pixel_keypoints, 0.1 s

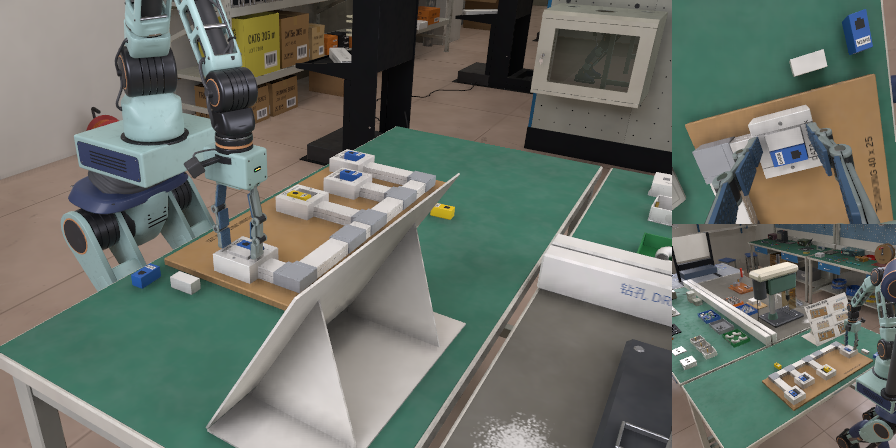R -176 31 1130, -2 89 45, -85 -25 46, 64. Base. Camera 613, 2 -89 -45

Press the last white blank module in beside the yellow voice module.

R390427489413528490377510490 B500500500
